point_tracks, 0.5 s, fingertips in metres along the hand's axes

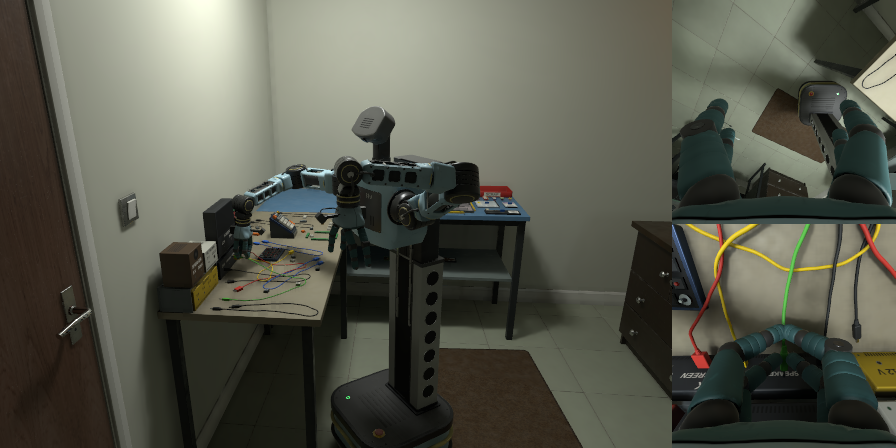R -380 129 1953, -5 95 32, -13 31 -94, 0, tips 19 -4 128, 19 5 128, -19 10 130, -19 -9 130. L 33 79 1237, 1 95 31, -46 -27 84, 112, tips 19 66 131, 19 -66 131, -19 -66 131, -19 66 131. Base. Camera 1600, -1 -95 -31
0: (242.1, 226.8, 1.915)
1: (243.1, 253.5, 1.963)
2: (241.6, 255.3, 1.944)
3 thumb: (0.019, -0.004, 0.128)
4 index: (0.019, 0.005, 0.128)
5 middle: (-0.019, 0.010, 0.130)
6 ring: (-0.019, -0.009, 0.130)
10: (347.5, 209.2, 1.200)
11: (335.9, 245.6, 1.293)
12: (360.6, 262.1, 1.182)
13 thumb: (0.019, 0.066, 0.131)
14 index: (0.019, -0.066, 0.131)
15 middle: (-0.019, -0.066, 0.131)
16 ring: (-0.019, 0.066, 0.131)
base: (0.000, 0.000, 0.000)

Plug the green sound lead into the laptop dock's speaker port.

0: (243.0, 234.5, 1.934)
1: (243.8, 260.7, 1.982)
2: (242.3, 262.5, 1.963)
3 thumb: (0.019, 0.022, 0.108)
4 index: (0.019, -0.033, 0.094)
5 middle: (-0.019, -0.033, 0.092)
6 ring: (-0.019, 0.033, 0.093)
10: (347.6, 209.2, 1.200)
11: (336.0, 245.5, 1.293)
12: (360.7, 262.0, 1.182)
